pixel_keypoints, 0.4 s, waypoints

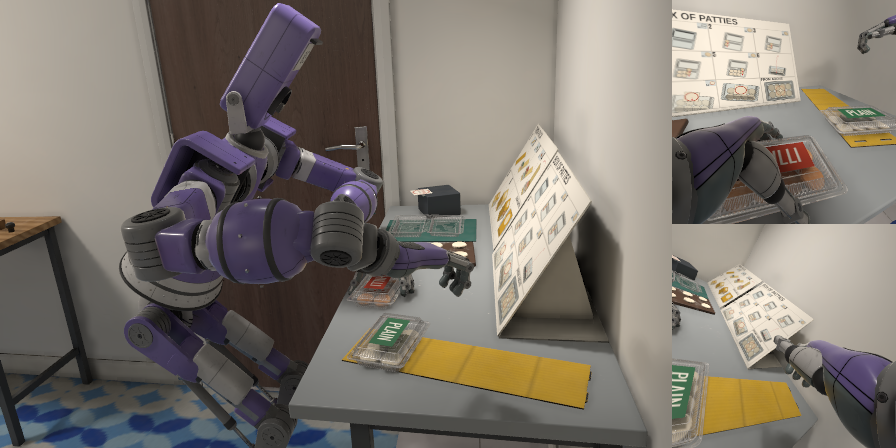R 149 121 859, 35 83 42, 82 -50 30, 0, tips 64 96 80, 23 80 105, 4 84 111, -13 78 106. L 91 151 1257, -7 96 -28, -94 3 34, 96, tips 16 8 124, 24 -111 120, 3 -107 122, -13 -121 113. Base. Camera 545, -9 -95 -30

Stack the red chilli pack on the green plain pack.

R572520500t501500499i500500501m500500500r500500499 L542519499517594498562595500t495486502i500508502m500505501r500500500 B500501499
